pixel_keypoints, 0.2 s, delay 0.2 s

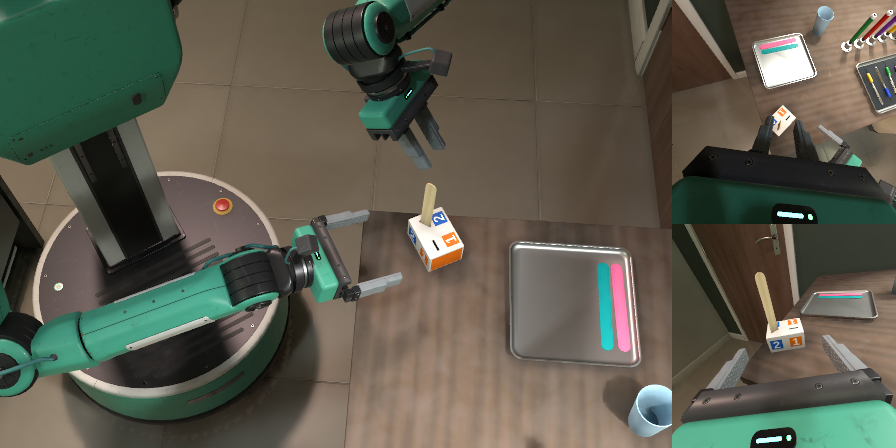R 63 36 1317, 89 -21 39, 39 79 -47, 110. L 131 -102 1205, 49 67 56, -53 73 -42, 30. Camera 1231, -3 -50 -86

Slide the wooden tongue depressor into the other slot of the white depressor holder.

done
